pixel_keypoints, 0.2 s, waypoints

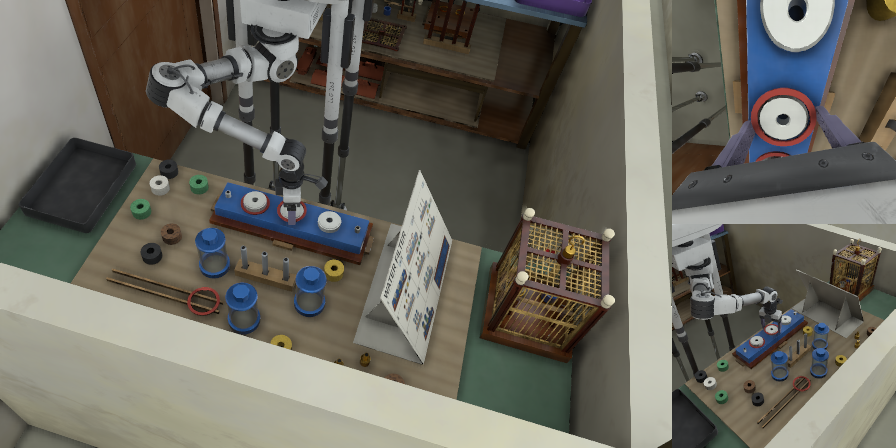R -130 -46 1710, -6 60 80, 6 80 -59, 85. Base. Camera 1446, 7 -60 -80

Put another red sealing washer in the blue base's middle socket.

R455438505455459503455497506
